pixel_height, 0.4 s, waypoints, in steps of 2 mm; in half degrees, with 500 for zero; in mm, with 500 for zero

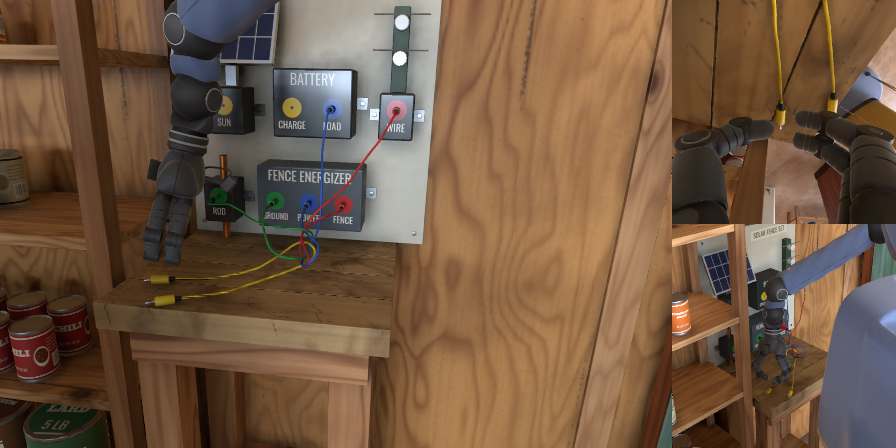R -272 276 704, -22 97 -11, 17 -7 -98, 23, tips 0 -24 158, 15 22 160, -15 22 160. Camera 1093, 1 29 96, 100 -2 0

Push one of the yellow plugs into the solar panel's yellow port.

R165257407500498500501t500500500i500500500m500500500
